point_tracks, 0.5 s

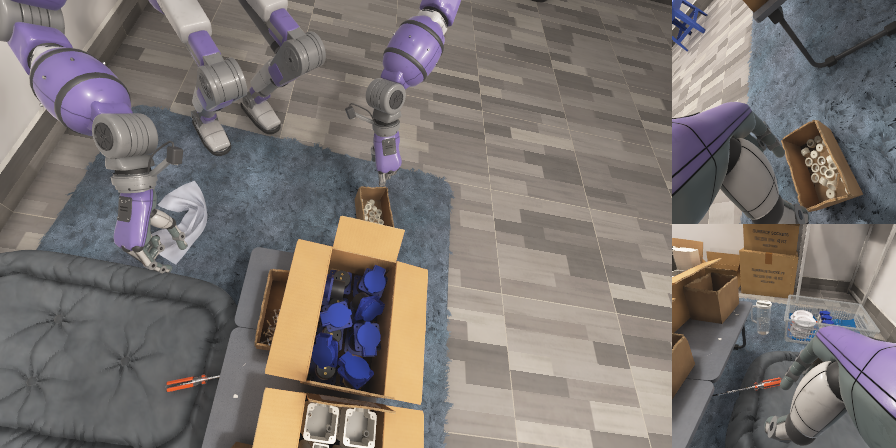R -303 59 625, 28 59 76, -34 80 -49, 20, tips 15 22 124, 15 71 126, 7 43 74, -10 41 66. L 117 -148 934, -3 21 98, -23 -95 20, 40, tips 15 -9 124, 15 -84 126, 6 -43 74, -10 -40 66. Camera 970, 15 -44 -89
0: (123.7, 215.5, 0.534)
1: (178.5, 245.6, 0.635)
2: (166.1, 263.7, 0.615)
3: (0.015, 0.022, 0.124)
4: (0.015, 0.071, 0.126)
5: (0.007, 0.043, 0.074)
6: (-0.010, 0.041, 0.066)
10: (384.4, 151.9, 0.817)
11: (374.3, 160.0, 0.940)
12: (379.8, 179.7, 0.928)
13: (0.015, -0.009, 0.124)
14: (0.015, -0.084, 0.126)
15: (0.006, -0.043, 0.074)
16: (-0.010, -0.040, 0.066)

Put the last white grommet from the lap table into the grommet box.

done
